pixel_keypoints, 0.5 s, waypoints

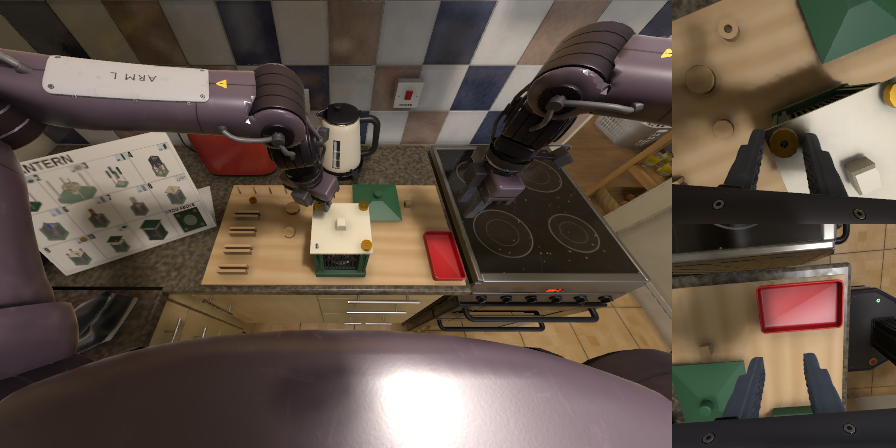R 297 -42 506, 0 54 84, 0 84 -54, 34. L -43 -50 546, 11 35 93, 89 39 -25, 34. Base. Head 0 57. Camera 628, 0 -54 -84

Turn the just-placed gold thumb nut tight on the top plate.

R662410501 L478412529492474504473462504 B500500500 E501500
